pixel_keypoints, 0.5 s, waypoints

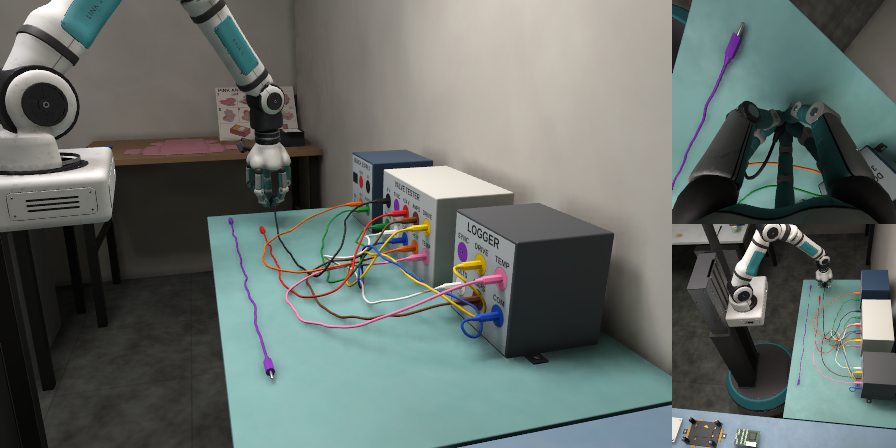R -164 -60 1333, -1 91 41, 100 4 -7, 6, tips 0 -11 143, 13 -4 144, 6 7 143, -6 12 145, -13 -8 145. Base. Camera 393, -1 -96 -29

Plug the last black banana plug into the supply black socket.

R434377468442440486448442481t500510494i480507484m490487489r507480486l519514485 B500500500
